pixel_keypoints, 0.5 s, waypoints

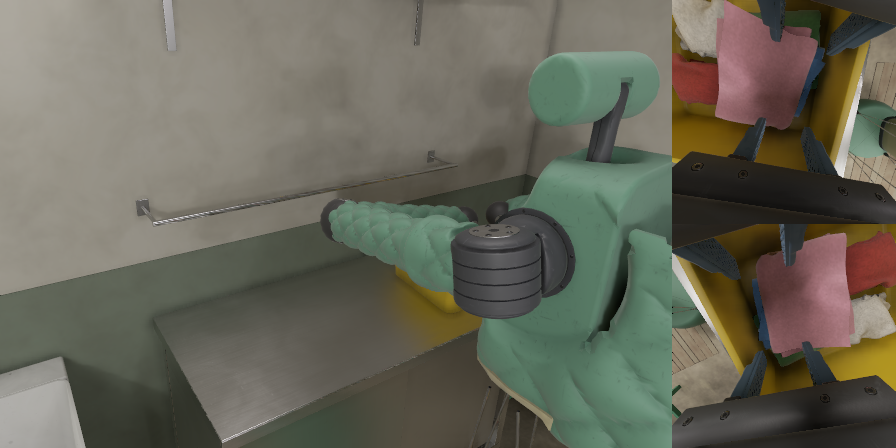R 504 149 1745, -15 86 48, -38 -50 78, 50. L 403 163 1705, -1 84 54, 37 50 -78, 50. Base. Camera 948, 3 -92 -40

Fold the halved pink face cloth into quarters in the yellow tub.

R654490492652544486639530488 L621498490624552485611538487 B500500500
